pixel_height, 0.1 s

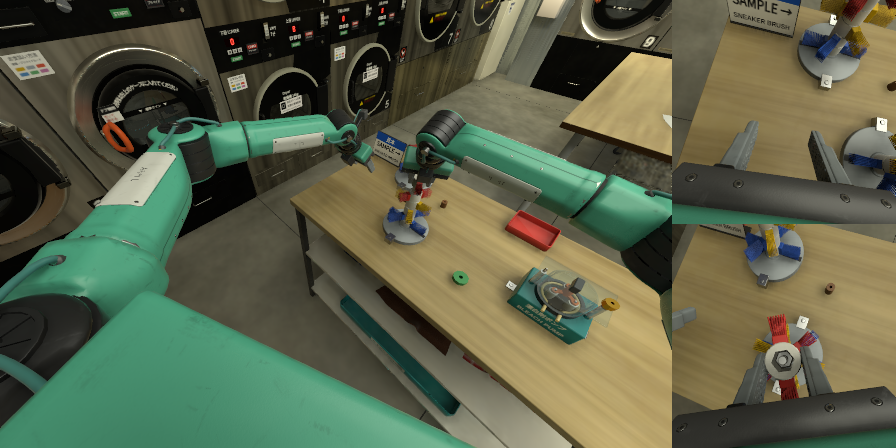R 231 447 553, 12 89 43, 96 1 -30, 37. L 92 508 712, 39 83 39, 72 -1 -70, 58. Base. Camera 650, 0 75 66, 100 0 0

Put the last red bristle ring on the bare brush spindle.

R417185184500500500463 L363163142500500500500 B500500500
